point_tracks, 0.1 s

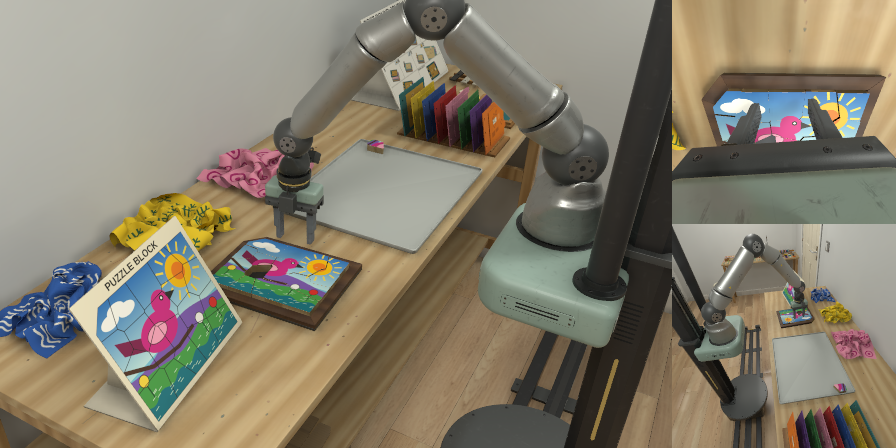R -86 21 1440, -1 85 53, 94 19 -28, 58. Base. Camera 1651, 1 -85 -53
0: (293.2, 183.1, 1.376)
1: (277.3, 229.5, 1.451)
2: (311.5, 236.8, 1.429)
base: (0.000, 0.000, 0.000)

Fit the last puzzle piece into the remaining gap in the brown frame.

0: (305.2, 169.8, 1.425)
1: (289.0, 215.6, 1.499)
2: (322.7, 221.8, 1.479)
